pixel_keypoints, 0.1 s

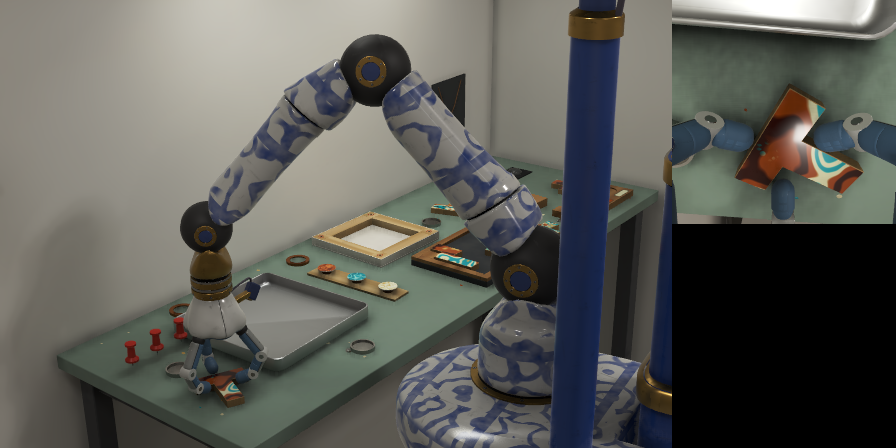R -174 238 1574, 4 93 37, 44 32 -84, 48, tips 0 -32 133, 27 16 132, -28 15 133. Base. Camera 804, -3 -93 -37

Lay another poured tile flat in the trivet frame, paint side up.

R378627500378721498391748502t500505500i495498500m505498500 B500500500
